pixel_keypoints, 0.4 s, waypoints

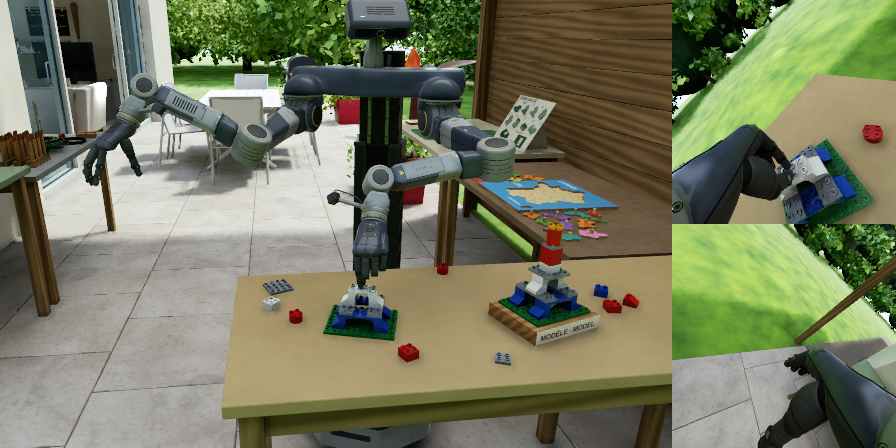R -554 -120 1337, -1 94 33, -65 25 -72, 96, tips 15 -12 123, 21 106 124, 4 106 125, -13 107 122, -28 104 102. L 59 131 1202, -2 96 29, 18 -28 94, 0, tips 15 -40 123, 16 -56 125, 6 -43 74, -10 -40 66, -21 -39 60. Base. Camera 632, 0 -94 -33

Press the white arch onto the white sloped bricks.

R274358497302423498259435498t500500500 L527505492526574503524584491t501521502i499490500m500500500r500500501l501500500 B500500500
